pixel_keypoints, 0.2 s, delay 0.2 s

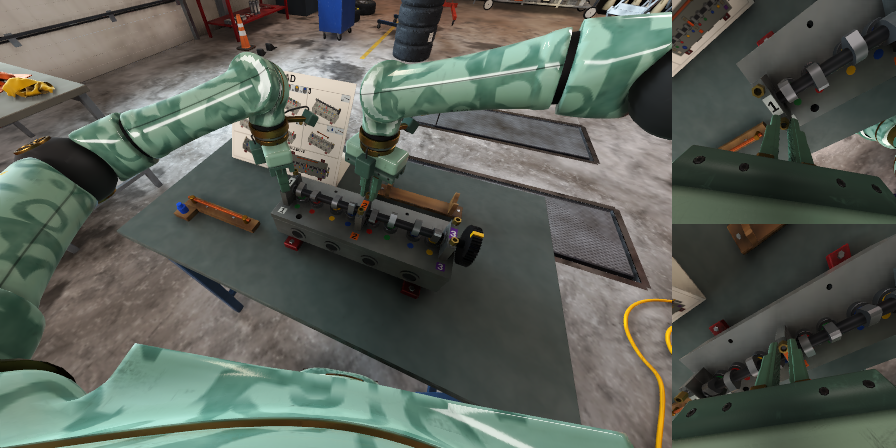R 75 -71 506, 0 60 80, 77 51 -37, 12. L -121 -94 522, 0 59 81, 35 75 -55, 12. Base. Camera 530, 0 -59 -80

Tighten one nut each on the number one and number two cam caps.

R540383503526443511539459496 L436370501447449492448430508 B500500500
